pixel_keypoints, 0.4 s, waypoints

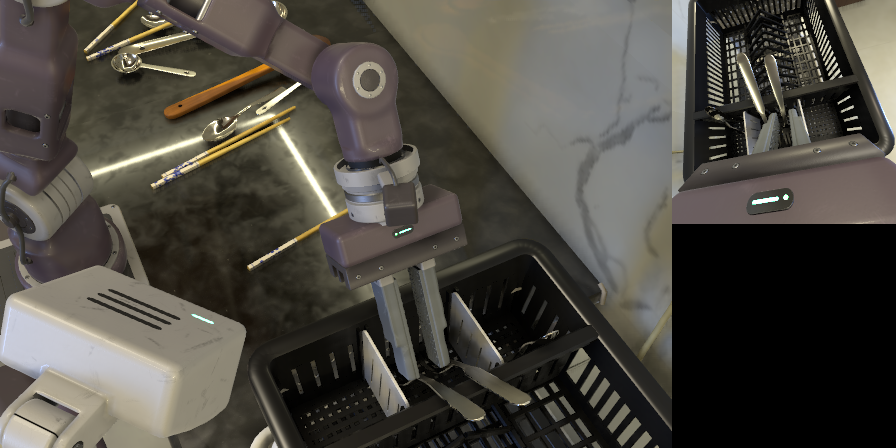R 77 119 686, 24 91 33, -90 33 -27, 19. Camera 881, -1 -62 -78

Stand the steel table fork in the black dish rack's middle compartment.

R525344461602515475509569454
